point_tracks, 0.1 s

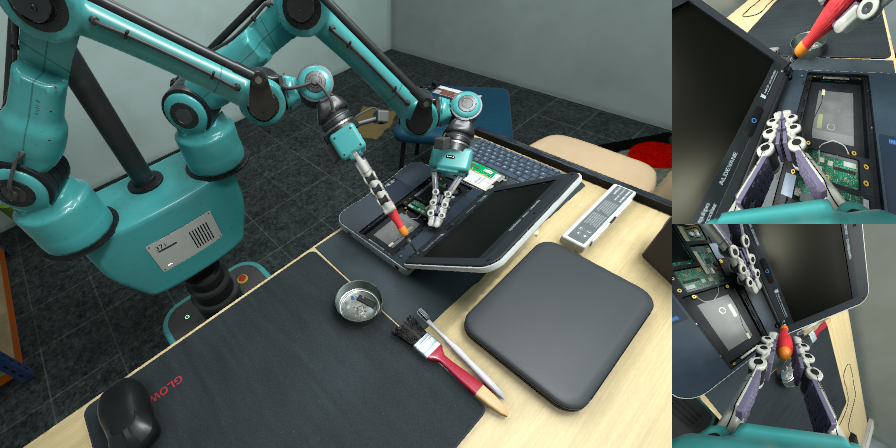R 97 -42 698, 53 84 11, -10 19 -98, 20. L 215 -8 772, -27 96 -9, -90 -23 36, 0. Camera 620, -11 -69 -71
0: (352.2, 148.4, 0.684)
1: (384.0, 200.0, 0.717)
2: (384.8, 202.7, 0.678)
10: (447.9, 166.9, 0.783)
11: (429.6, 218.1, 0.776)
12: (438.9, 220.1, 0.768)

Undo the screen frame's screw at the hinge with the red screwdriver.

0: (351.1, 147.3, 0.683)
1: (384.3, 198.9, 0.707)
2: (382.9, 201.3, 0.688)
10: (447.9, 167.8, 0.784)
11: (429.4, 218.9, 0.777)
12: (438.7, 221.0, 0.770)
